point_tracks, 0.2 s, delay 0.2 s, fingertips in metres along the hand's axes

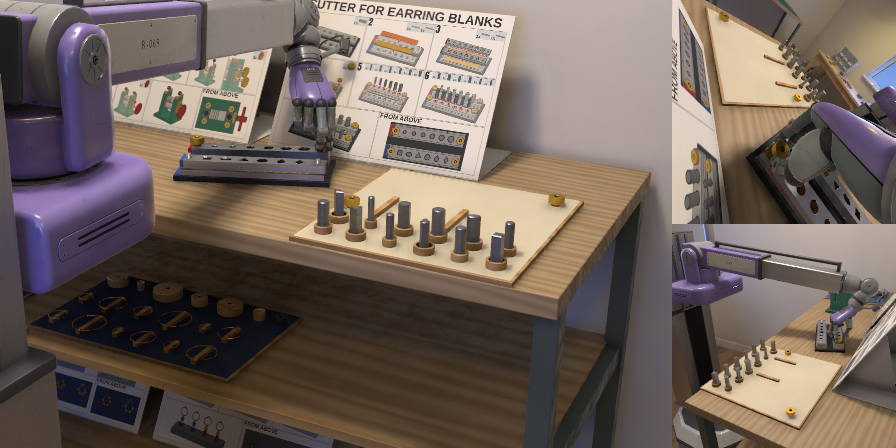R -25 -146 1926, 0 94 33, 28 32 -90, 17, tips 15 31 122, 24 63 123, 5 63 122, -8 29 65, -17 31 57. Base. Camera 626, 1 -93 -37
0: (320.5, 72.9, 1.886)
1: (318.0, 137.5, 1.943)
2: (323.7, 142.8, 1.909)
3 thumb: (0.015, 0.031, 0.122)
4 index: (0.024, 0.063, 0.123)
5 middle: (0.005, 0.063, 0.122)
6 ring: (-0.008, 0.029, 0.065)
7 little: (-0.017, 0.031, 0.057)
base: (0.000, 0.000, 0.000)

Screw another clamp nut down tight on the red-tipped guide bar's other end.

0: (320.4, 72.3, 1.886)
1: (317.2, 136.9, 1.943)
2: (324.7, 142.3, 1.908)
3 thumb: (0.015, 0.030, 0.122)
4 index: (0.024, 0.064, 0.123)
5 middle: (0.005, 0.064, 0.122)
6 ring: (-0.008, 0.029, 0.066)
7 little: (-0.016, 0.031, 0.057)
